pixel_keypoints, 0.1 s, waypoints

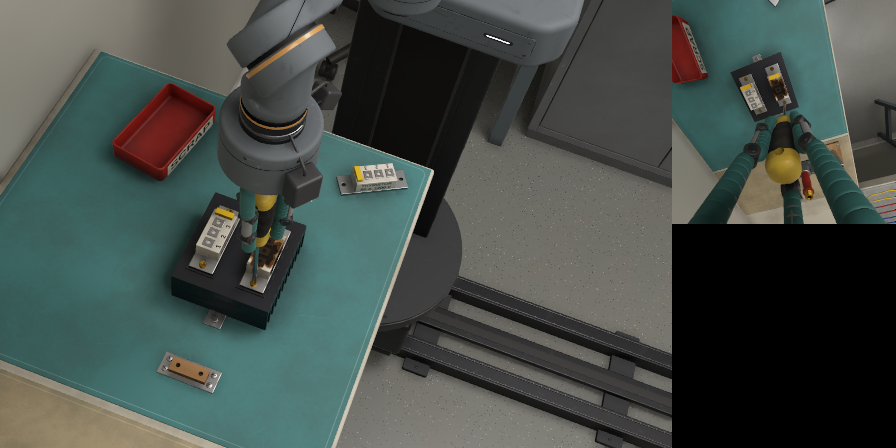R -88 5 1038, -14 53 83, 99 2 15, 28. Base. Camera 1915, 14 -54 -83

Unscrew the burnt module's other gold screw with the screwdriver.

R430417505403510504439508504 B500501500
